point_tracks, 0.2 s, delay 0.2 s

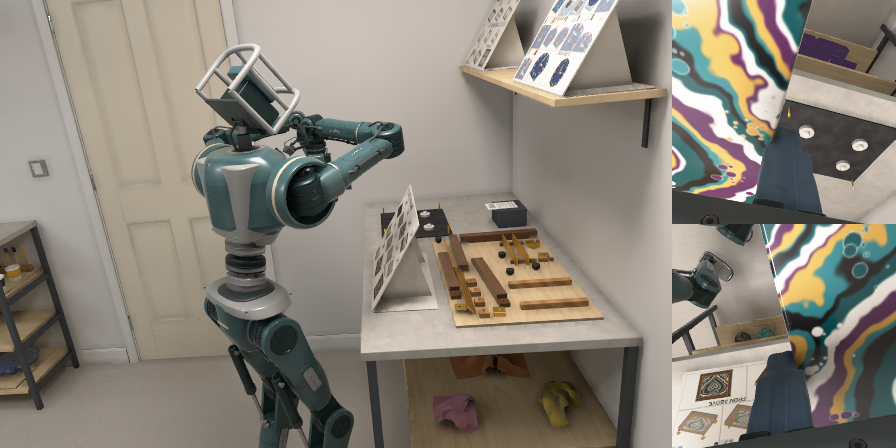R -51 -115 1728, 10 94 33, 2 -33 94, 0. L -48 -199 1971, 44 85 30, 1 -34 94, 0. Base. Camera 770, -11 -94 -33
0: (315.2, 151.8, 1.688)
1: (319.3, 188.7, 1.718)
2: (319.6, 187.1, 1.737)
10: (307.2, 140.8, 1.935)
11: (322.1, 168.9, 1.980)
12: (321.9, 170.2, 1.961)
base: (0.000, 0.000, 0.000)

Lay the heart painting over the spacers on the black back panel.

0: (315.1, 151.7, 1.688)
1: (319.3, 188.7, 1.718)
2: (319.6, 186.9, 1.738)
10: (307.1, 140.7, 1.934)
11: (322.0, 168.8, 1.979)
12: (321.9, 170.1, 1.960)
base: (0.003, 0.003, 0.000)
